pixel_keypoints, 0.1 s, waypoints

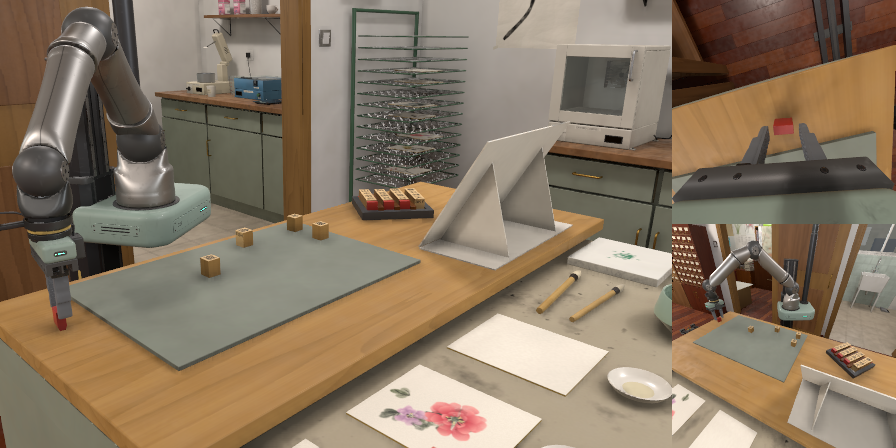R -451 132 978, -1 95 30, -60 -25 76, 42. Base. Camera 468, 1 -95 -30

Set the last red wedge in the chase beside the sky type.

R216518500230632500221611500 B500500500
